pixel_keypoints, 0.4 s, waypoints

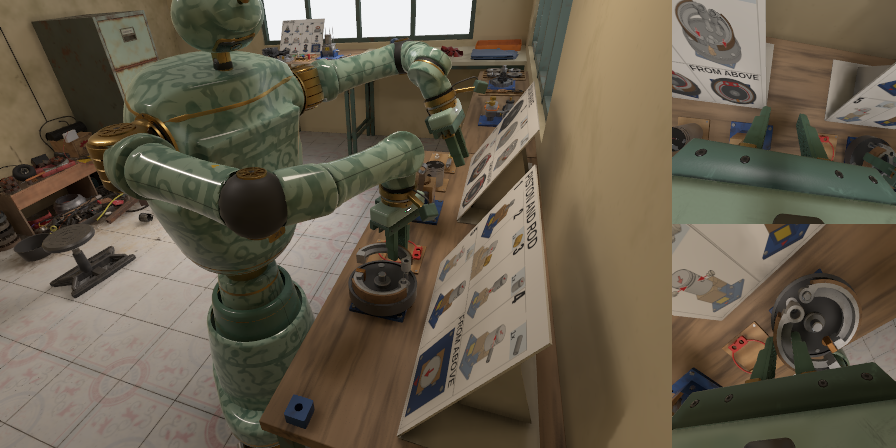R 127 55 791, 9 84 54, -72 43 -55, 22. L 290 -155 892, 44 83 34, -44 52 -73, 37. Base. Camera 582, -8 -84 -54

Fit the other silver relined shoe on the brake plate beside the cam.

R561463502563535494558542509 L606326499621406500626391500 B499500500
